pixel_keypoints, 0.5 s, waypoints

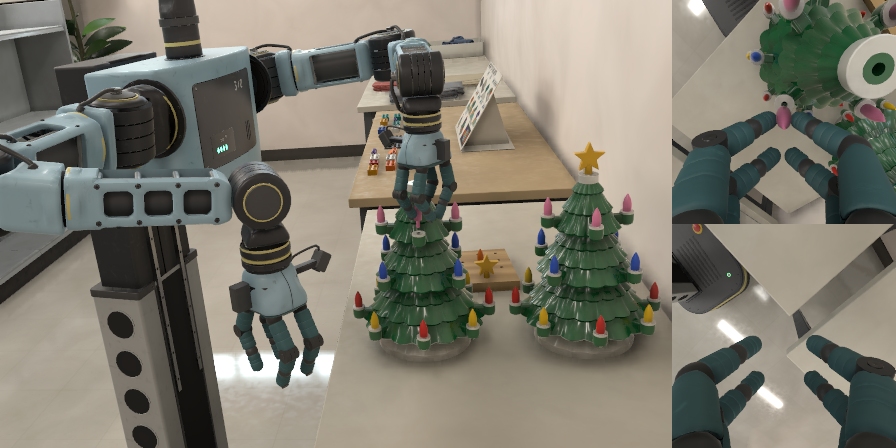R -69 173 858, 9 94 33, 66 20 -73, 38, tips 18 -27 131, 19 27 131, -19 27 131, -19 -27 131. L 148 -22 1122, 9 94 33, 74 -29 61, 11, tips 19 13 131, 19 -14 131, -19 -11 130, -19 9 130. Base. Camera 1406, -9 -94 -33

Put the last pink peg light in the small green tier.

R433574500430692502459718498t500499499i500500500m500500500r500500500 L586381505593484501586489507t500490495i500515493m500510495r500489495 B500500500
